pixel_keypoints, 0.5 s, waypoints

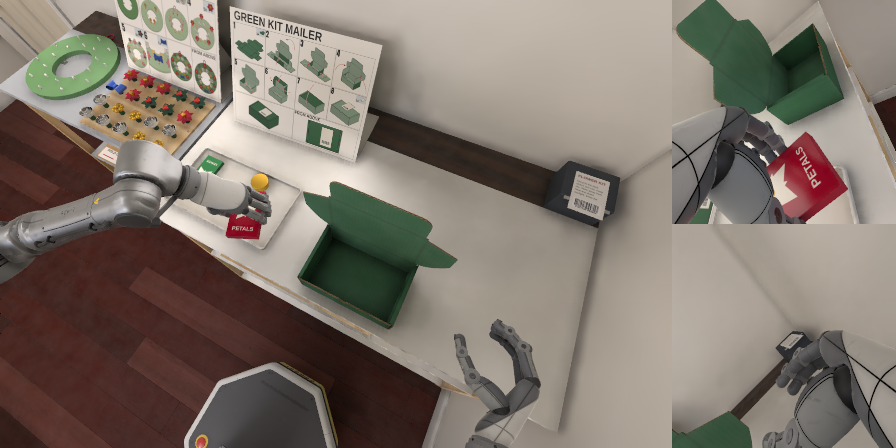R 240 186 497, -23 -73 64, 97 -25 6, 50, tips 13 18 134, 25 84 135, 7 84 135, -12 84 131. L -213 -18 700, 5 28 96, -100 -6 7, 69, tips 12 -9 134, 25 -94 136, 6 -94 135, -11 -94 131. Base. Camera 728, -4 -41 -91

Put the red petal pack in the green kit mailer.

R689790500623674500662657500t500500500 L459512412458523433487546417t498480498i499510500m500508499r500503500 B500500500
